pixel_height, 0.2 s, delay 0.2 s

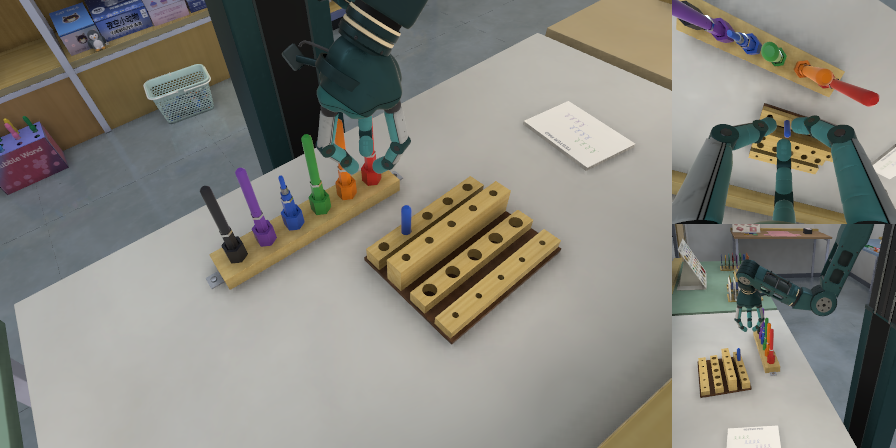R -6 385 429, -1 100 0, 89 0 45, 22, tips 0 -19 153, 17 10 152, -17 10 153. Camera 546, -9 77 64, 99 11 0

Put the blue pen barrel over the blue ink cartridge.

R402189116500511500499i500500500m500500500
